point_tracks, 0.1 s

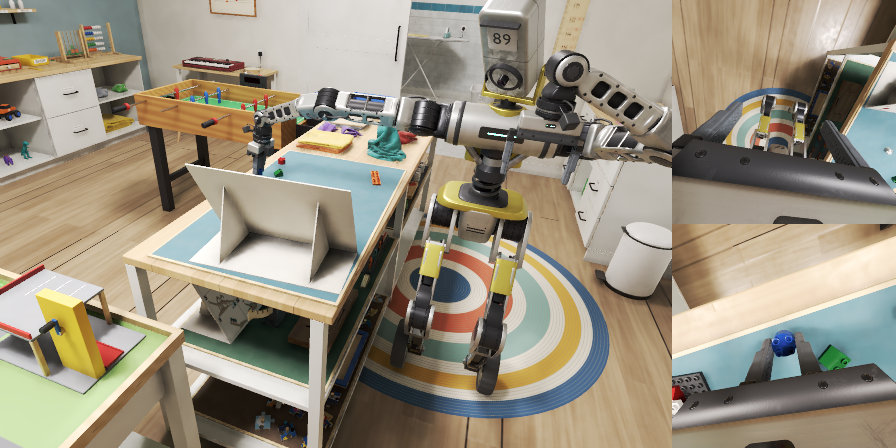R -297 -207 1586, -20 81 55, 42 -44 80, 30. L 419 -108 875, -5 87 50, -94 -21 27, 110. Base. Camera 667, 5 -87 -50
0: (260.8, 140.1, 1.520)
1: (253.7, 171.1, 1.566)
2: (261.1, 166.8, 1.606)
10: (550.9, 115.2, 0.816)
11: (501.2, 166.5, 0.893)
12: (567.0, 177.3, 0.857)
base: (0.000, 0.000, 0.000)

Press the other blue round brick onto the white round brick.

0: (258.0, 136.1, 1.469)
1: (253.2, 167.0, 1.527)
2: (256.4, 165.2, 1.543)
10: (551.0, 115.3, 0.815)
11: (501.2, 166.5, 0.893)
12: (567.1, 177.4, 0.857)
